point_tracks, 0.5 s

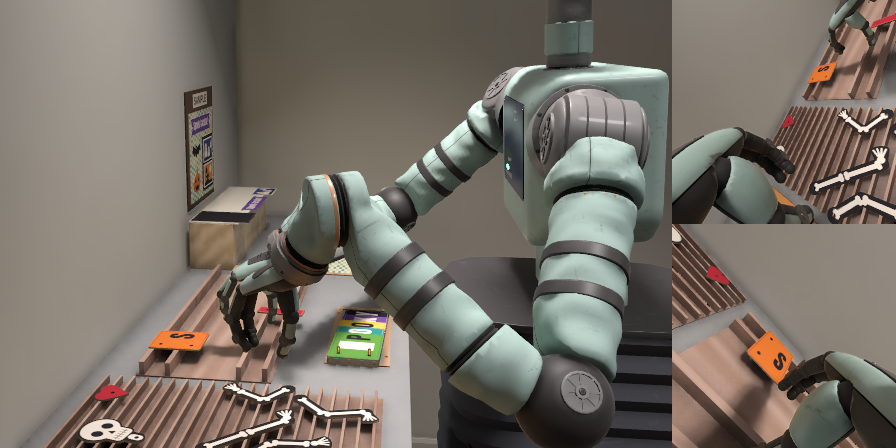R -143 149 1196, -7 96 27, -99 -10 9, 59, tips 13 2 105, 18 74 105, 4 74 105. L -82 140 850, -2 97 25, 86 14 -48, 32, tips 13 -17 104, 20 -62 105, 6 -62 105. Base. Camera 505, 2 -97 -25
0: (250.5, 244.4, 1.163)
1: (271.4, 316.6, 1.192)
2: (224.2, 311.5, 1.199)
3: (0.013, 0.002, 0.105)
4: (0.018, 0.074, 0.105)
5: (0.004, 0.074, 0.105)
10: (264.9, 244.3, 0.820)
11: (283.5, 348.5, 0.837)
12: (246.8, 338.5, 0.862)
13: (0.013, -0.017, 0.104)
14: (0.020, -0.062, 0.105)
15: (0.006, -0.062, 0.105)
base: (0.000, 0.000, 0.000)

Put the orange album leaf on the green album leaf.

0: (250.5, 244.4, 1.163)
1: (277.3, 317.3, 1.192)
2: (218.8, 311.1, 1.200)
3: (0.013, -0.007, 0.104)
4: (0.018, 0.085, 0.106)
5: (0.004, 0.087, 0.105)
10: (265.3, 244.2, 0.820)
11: (283.8, 348.4, 0.837)
12: (247.1, 338.3, 0.862)
13: (0.013, -0.017, 0.105)
15: (0.005, -0.062, 0.105)
